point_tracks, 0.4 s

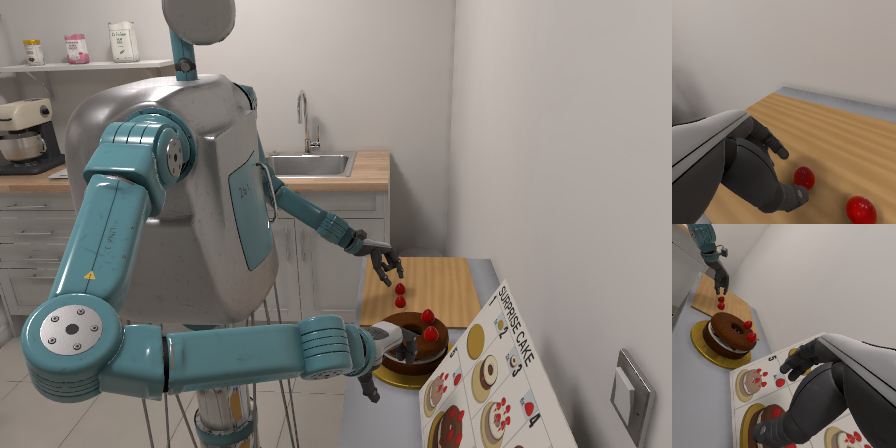R 85 240 828, 26 77 58, 60 -60 53, 68, tips 15 5 124, 21 89 125, 4 89 125. L 160 148 1434, 46 88 -6, -65 30 -70, 25, tips 15 -19 125, 15 -75 126, 7 -44 74. Base. Camera 716, -4 -93 -37
0: (371.7, 323.9, 0.759)
1: (372.5, 395.3, 0.805)
2: (402.9, 353.5, 0.852)
3: (0.015, 0.005, 0.124)
4: (0.021, 0.089, 0.125)
5: (0.004, 0.089, 0.125)
10: (372.5, 238.1, 1.442)
11: (388.1, 279.7, 1.419)
12: (397.6, 273.7, 1.450)
13: (0.015, -0.019, 0.125)
14: (0.015, -0.075, 0.126)
15: (0.007, -0.044, 0.074)
base: (0.000, 0.000, 0.000)

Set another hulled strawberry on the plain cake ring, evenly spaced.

0: (371.6, 323.9, 0.759)
1: (372.4, 395.3, 0.805)
2: (402.9, 353.4, 0.852)
5: (0.004, 0.089, 0.126)
10: (377.3, 247.3, 1.439)
11: (393.0, 289.2, 1.416)
12: (402.5, 282.8, 1.448)
14: (0.015, -0.076, 0.126)
